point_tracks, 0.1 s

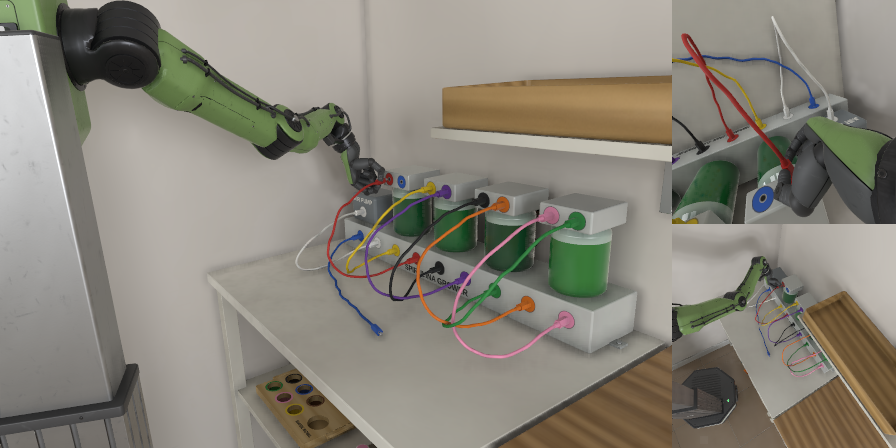R 126 -105 1327, 91 40 -13, -23 72 66, 2, tips 17 35 105, 18 58 107, 7 45 62, -10 43 55. Base. Camera 508, -6 -96 -28
0: (341.5, 165.2, 1.343)
1: (384.2, 179.7, 1.320)
2: (381.8, 186.1, 1.335)
3: (0.017, 0.035, 0.105)
4: (0.018, 0.058, 0.107)
5: (0.007, 0.045, 0.062)
6: (-0.010, 0.043, 0.055)
base: (0.000, 0.000, 0.000)

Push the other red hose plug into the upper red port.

0: (343.5, 164.5, 1.346)
1: (385.6, 179.9, 1.323)
2: (383.4, 185.7, 1.336)
3: (0.018, 0.043, 0.102)
4: (0.020, 0.047, 0.100)
